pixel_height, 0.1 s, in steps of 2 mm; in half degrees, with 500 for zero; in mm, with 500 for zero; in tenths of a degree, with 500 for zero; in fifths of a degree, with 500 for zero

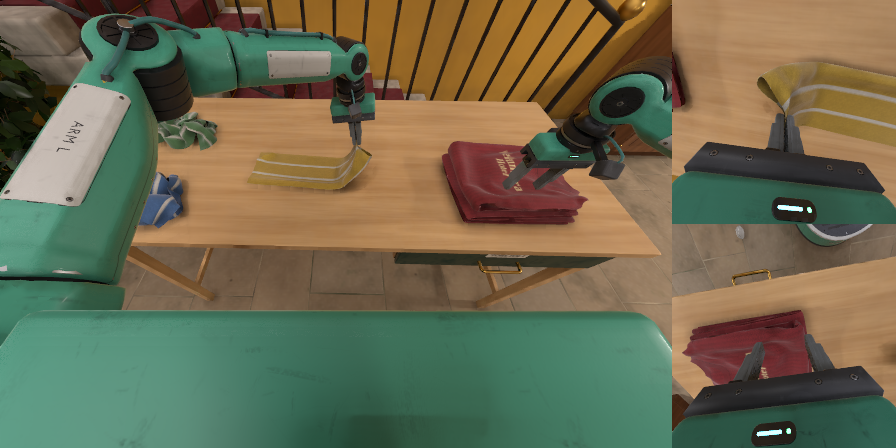R 425 378 349, 0 100 8, -100 0 1, 60. L 61 425 564, 17 98 0, -98 17 11, 3. Base. Head 0 57. Camera 1383, 0 84 54, 100 0 0

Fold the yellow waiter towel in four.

R524182502500500500500 L348135485500500494502 B500500500 E500500
